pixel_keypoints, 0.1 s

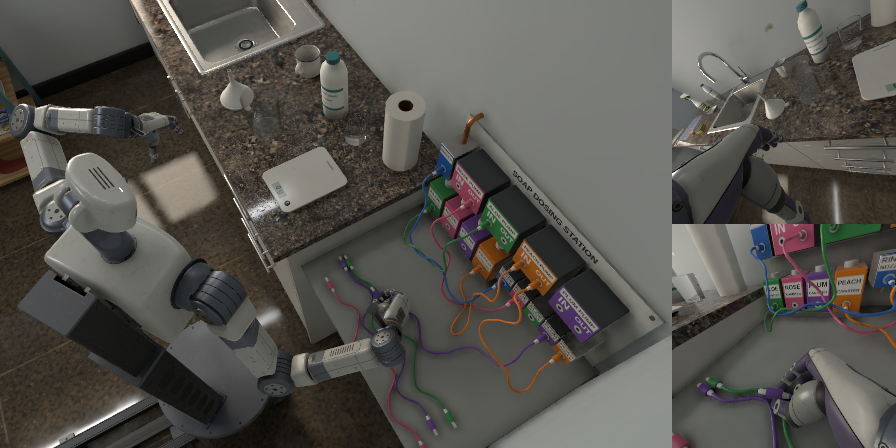R 129 209 1440, -40 -15 90, 80 -53 27, 4, tips 16 33 124, 16 59 126, 7 44 68, -10 41 60, -21 41 54. L -481 -224 1425, 4 50 87, -46 78 -42, 96, tips 15 12 123, 21 -106 124, 4 -106 125, -13 -107 122, -28 -104 102. Base. Camera 1375, -4 -50 -87

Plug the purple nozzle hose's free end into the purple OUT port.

R565627502541609503546605501t500505499i501493498m500500499r500500500l501500500 L316338500 B500500500
